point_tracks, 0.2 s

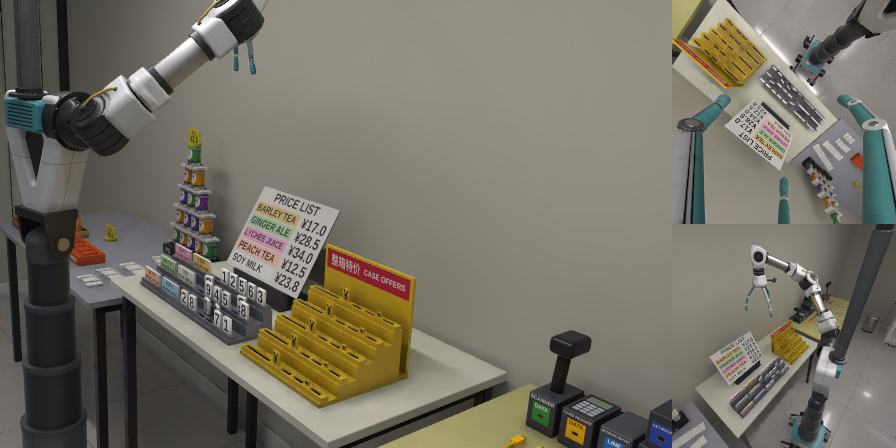R -297 -426 1857, -7 97 25, -80 -20 56, 175, tips 0 -96 200, 83 48 200, -83 48 200. Base. Camera 774, 6 -97 -24
0: (227.3, 21.4, 1.828)
1: (252.3, 69.6, 1.802)
2: (201.5, 64.7, 1.912)
3: (0.000, -0.096, 0.200)
4: (0.083, 0.048, 0.200)
5: (-0.083, 0.048, 0.200)
base: (0.000, 0.000, 0.000)

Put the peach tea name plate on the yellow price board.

0: (224.8, 21.1, 1.834)
1: (250.0, 68.9, 1.808)
2: (199.3, 64.6, 1.918)
base: (0.000, 0.003, 0.000)
